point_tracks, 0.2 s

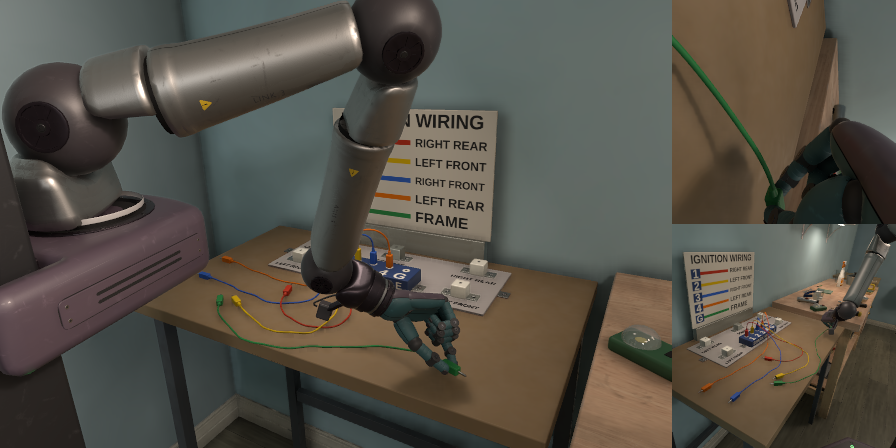R 170 211 767, 52 81 -26, 72 -26 64, 1, tips 15 35 124, 16 57 125, 7 44 68, -10 40 60, -21 40 55. Base. Camera 503, -5 -94 -33
0: (402.1, 294.3, 0.798)
1: (441.8, 363.7, 0.760)
2: (449.7, 357.8, 0.774)
3: (0.015, 0.035, 0.124)
4: (0.016, 0.057, 0.125)
5: (0.007, 0.044, 0.068)
6: (-0.010, 0.040, 0.060)
7: (-0.021, 0.040, 0.055)
base: (0.000, 0.000, 0.000)

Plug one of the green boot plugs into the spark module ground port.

0: (405.8, 265.5, 0.805)
1: (438.3, 336.0, 0.784)
2: (445.5, 330.6, 0.797)
3: (0.017, 0.054, 0.117)
4: (0.019, 0.039, 0.117)
5: (0.006, 0.044, 0.066)
6: (-0.010, 0.040, 0.058)
7: (-0.021, 0.040, 0.053)
